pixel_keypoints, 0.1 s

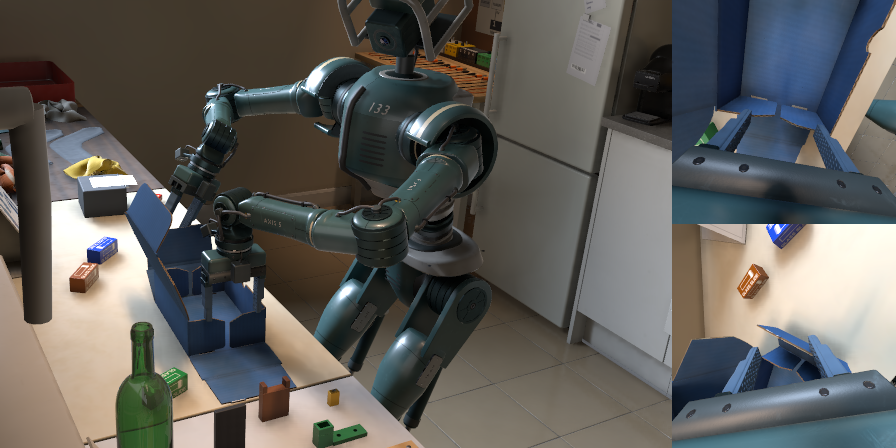R -348 -3 1789, -47 88 9, 42 14 90, 66. L -194 161 1561, -6 92 38, 89 -12 45, 87. Base. Camera 1602, 6 -92 -38

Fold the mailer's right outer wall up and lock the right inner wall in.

R372418483329482489362500479 L398551504424629505369644503 B500500500
